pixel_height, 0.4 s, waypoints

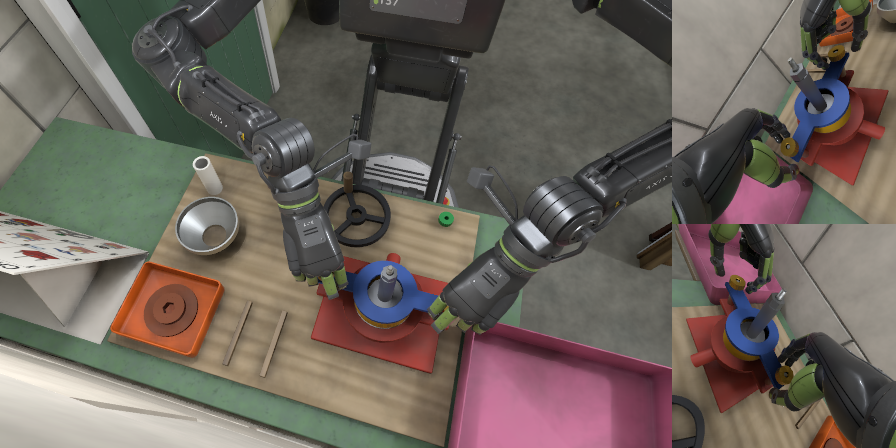R -34 641 251, 1 100 0, 32 0 -95, 42, tips 15 19 125, 23 76 126, 6 75 125, -10 40 65, -22 40 57. L 161 639 188, 1 100 0, 78 0 63, 42, tips 15 -18 125, 24 -75 125, 7 -75 125, -10 -40 65, -22 -39 59. Base. Camera 787, -3 89 46, 100 3 0

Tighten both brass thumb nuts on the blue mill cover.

R317263147500500500499t500500500i500500499m500500500r500500501l501499502 L455293147500500500501t500501500i500500500m500500500r500500500l500500500 B500500501
